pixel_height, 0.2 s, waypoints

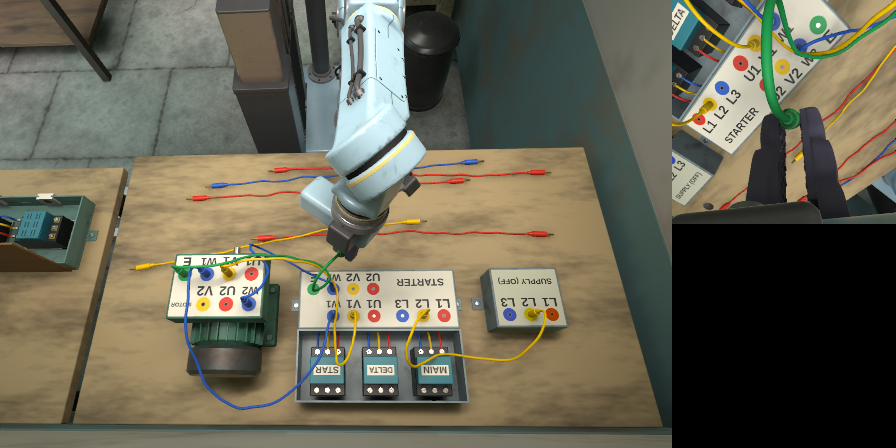R -4 537 193, -16 97 -19, -80 -1 61, 10. Base. Camera 779, -4 92 40, 100 4 0

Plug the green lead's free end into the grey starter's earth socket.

R328263219487489508490 B500500500
